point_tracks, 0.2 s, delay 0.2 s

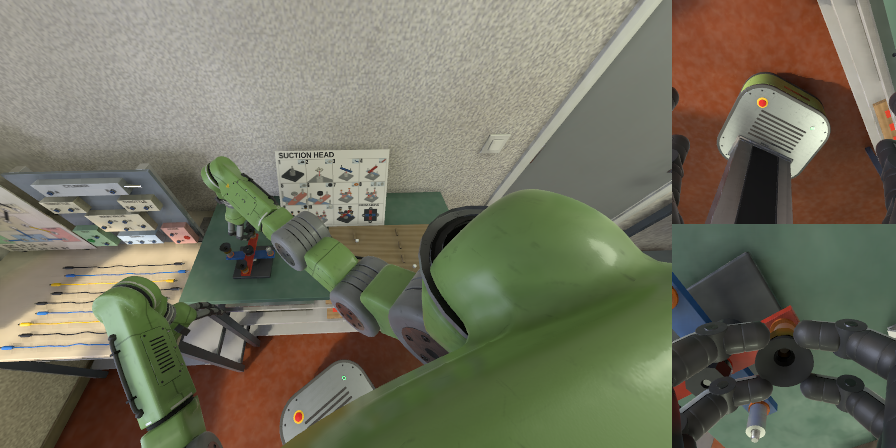R -301 25 789, 0 61 79, 43 -71 56, 13, tips 19 -15 131, 18 14 132, -18 18 131, -18 -15 131. L -387 302 617, 0 62 78, 44 -70 56, 126, tips 18 74 147, 18 -74 147, -18 -74 147, -18 74 147. Base. Head -35 52. Camera 742, 0 -62 -79
0: (238.0, 207.2, 0.694)
1: (246.6, 233.4, 0.780)
2: (252.5, 226.7, 0.798)
3: (0.019, -0.015, 0.131)
4: (0.018, 0.014, 0.132)
5: (-0.018, 0.018, 0.131)
6: (-0.018, -0.015, 0.131)
10: (169.2, 320.6, 0.522)
11: (214.2, 308.5, 0.657)
12: (171.9, 360.4, 0.576)
13: (0.018, 0.074, 0.147)
14: (0.018, -0.074, 0.147)
15: (-0.018, -0.074, 0.147)
16: (-0.018, 0.074, 0.147)
base: (0.000, 0.000, 0.000)
head: (-0.610, 0.901)

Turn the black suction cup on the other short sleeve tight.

0: (238.2, 207.1, 0.696)
1: (246.7, 230.6, 0.788)
2: (252.6, 229.6, 0.791)
3: (0.019, -0.012, 0.127)
4: (0.018, 0.005, 0.126)
5: (-0.018, 0.007, 0.126)
6: (-0.018, -0.006, 0.126)
10: (169.2, 320.6, 0.523)
11: (214.3, 308.4, 0.657)
12: (172.0, 360.4, 0.576)
